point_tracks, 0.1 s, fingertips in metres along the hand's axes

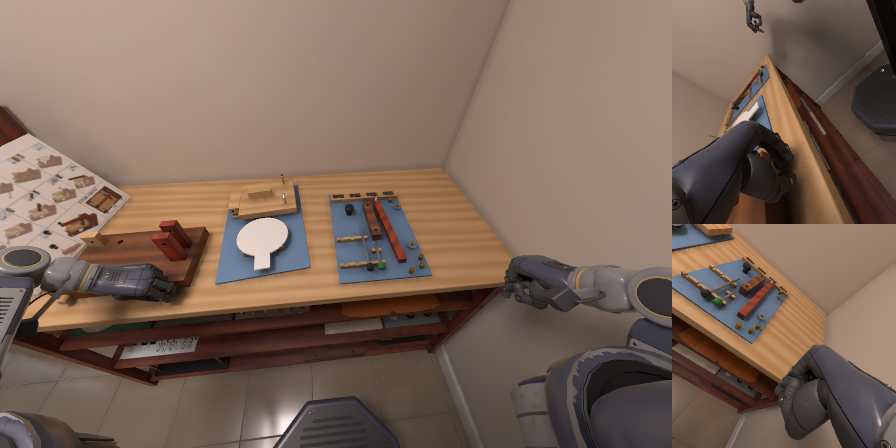R 365 147 471, 0 70 71, -9 -71 70, 0, tips 21 44 80, 17 48 124, 6 44 75, -10 40 66, -22 38 59. L -452 189 580, 12 55 83, -98 18 2, 14, tips 15 -32 124, 24 -61 126, 6 -61 125, -10 -41 66, -21 -39 59. Base. Camera 572, 0 -70 -71
0: (546.6, 259.5, 0.386)
1: (511.5, 297.5, 0.464)
2: (505.4, 288.6, 0.478)
3 thumb: (0.021, 0.044, 0.080)
4 index: (0.017, 0.048, 0.124)
5 middle: (0.006, 0.044, 0.075)
6 ring: (-0.010, 0.040, 0.066)
7 little: (-0.022, 0.038, 0.059)
10: (117.4, 280.7, 0.480)
11: (153.7, 297.4, 0.580)
12: (166.4, 295.1, 0.579)
13 thumb: (0.015, -0.032, 0.124)
14 index: (0.024, -0.061, 0.126)
15 middle: (0.006, -0.061, 0.125)
16 ring: (-0.010, -0.041, 0.066)
17 little: (-0.021, -0.039, 0.059)
base: (0.000, 0.000, 0.000)

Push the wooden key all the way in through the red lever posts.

0: (546.3, 259.3, 0.386)
1: (511.3, 297.3, 0.465)
2: (505.3, 288.5, 0.479)
4 index: (0.017, 0.047, 0.125)
5 middle: (0.006, 0.044, 0.074)
6 ring: (-0.010, 0.040, 0.067)
10: (116.4, 278.0, 0.466)
11: (152.3, 296.1, 0.566)
12: (168.3, 293.1, 0.565)
13 thumb: (0.015, -0.028, 0.124)
14 index: (0.024, -0.065, 0.125)
15 middle: (0.006, -0.065, 0.125)
16 ring: (-0.010, -0.041, 0.065)
